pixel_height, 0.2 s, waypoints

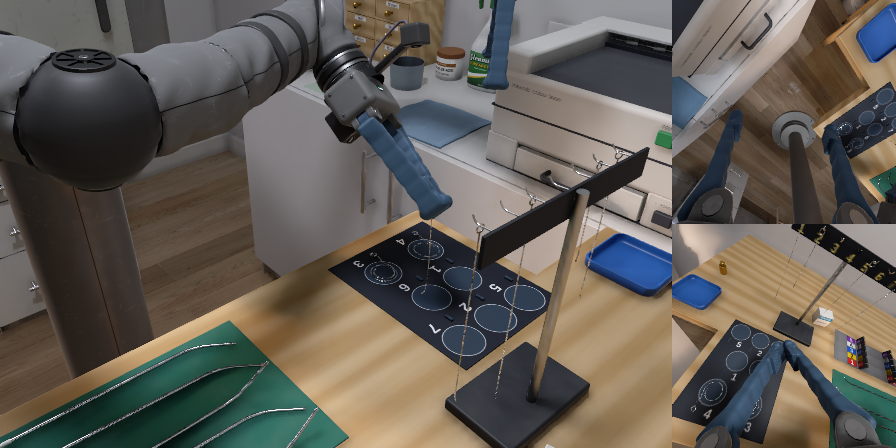R 104 338 561, 53 60 -59, -39 -45 -80, 0. L 234 288 875, 0 100 0, -19 0 -98, 124. Camera 477, 0 54 84, 100 1 0

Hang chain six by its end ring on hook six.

R434188169480492504501 L494064189
